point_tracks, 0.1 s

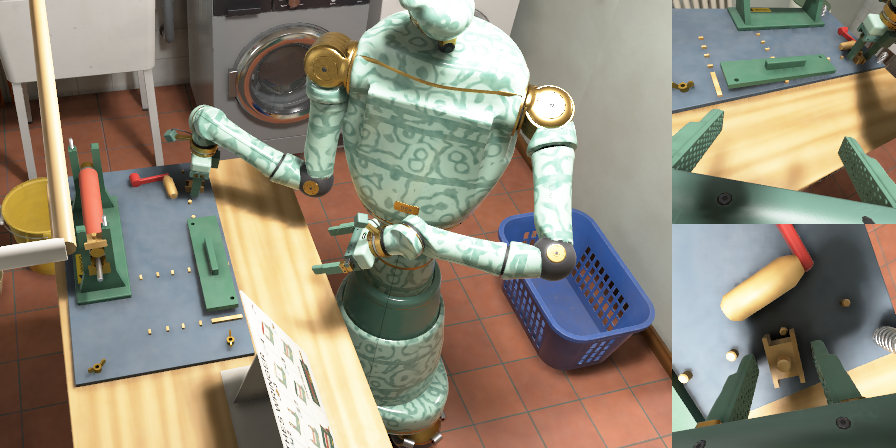R -361 -103 2150, -26 68 69, -6 -72 69, 51. L -20 57 1843, -85 14 50, 28 -68 68, 110. Base. Camera 1532, 9 -69 -71
0: (201.7, 148.6, 2.067)
1: (193.9, 192.7, 2.125)
2: (195.5, 173.5, 2.174)
10: (373.5, 241.8, 1.783)
11: (334.1, 228.9, 1.888)
12: (316.9, 270.0, 1.799)
base: (0.000, 0.000, 0.000)

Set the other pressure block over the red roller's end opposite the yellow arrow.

0: (201.6, 148.5, 2.067)
1: (194.3, 187.1, 2.139)
2: (195.0, 178.7, 2.160)
10: (373.3, 241.9, 1.783)
11: (334.0, 228.9, 1.887)
12: (316.7, 270.1, 1.799)
